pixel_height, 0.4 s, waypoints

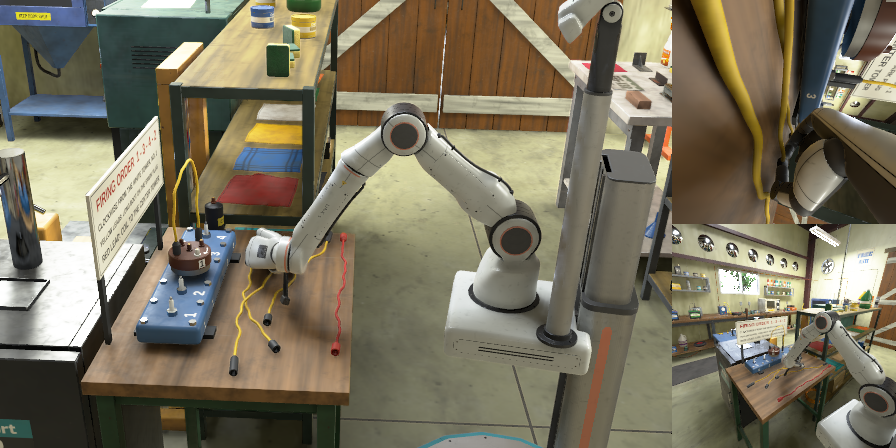R -141 997 1854, 30 53 80, -93 -1 36, 4, tips 25 47 154, 26 82 156, 9 62 99, -14 57 89, -30 56 80. Base. Camera 1007, 1 43 90, 100 -2 0

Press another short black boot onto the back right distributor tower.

R280255033500506516496t502517493i503482491m500500493r500501493l500502495
